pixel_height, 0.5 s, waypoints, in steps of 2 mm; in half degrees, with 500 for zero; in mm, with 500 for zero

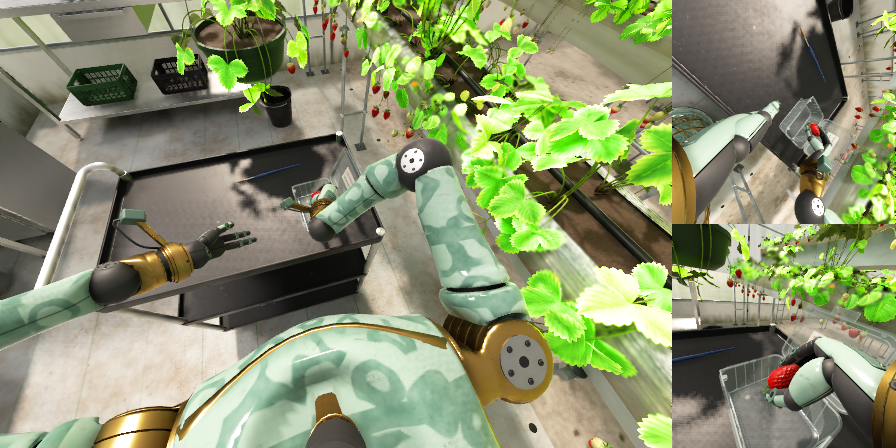R -51 502 365, -43 79 44, 59 -13 80, 23, tips 12 22 105, 18 56 105, 4 57 105. L -168 384 207, 87 -4 50, 14 -94 -32, 25, tips 47 -87 62, 22 -121 81, 4 -129 86. Camera 1432, 0 87 49, 100 0 0

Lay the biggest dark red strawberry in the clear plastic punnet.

R313203443500498500486t501514496i500491497m499496498 L248226524500500500501t500500500i500499499m500499499
